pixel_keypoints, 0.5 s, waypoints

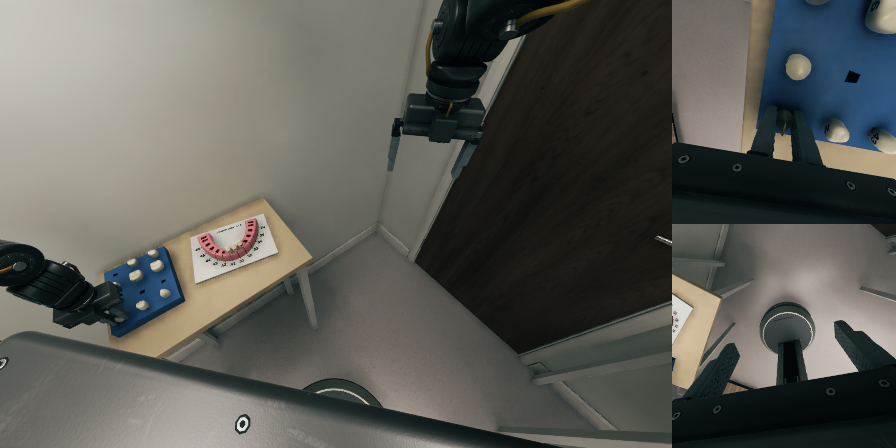R 166 -109 451, 0 64 77, 98 14 -11, 110. L -587 253 640, 0 64 77, 81 -45 38, 17. Base. Camera 700, 0 -64 -77

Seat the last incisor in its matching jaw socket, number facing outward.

R608316501 L238606465283628468270638473 B500500500
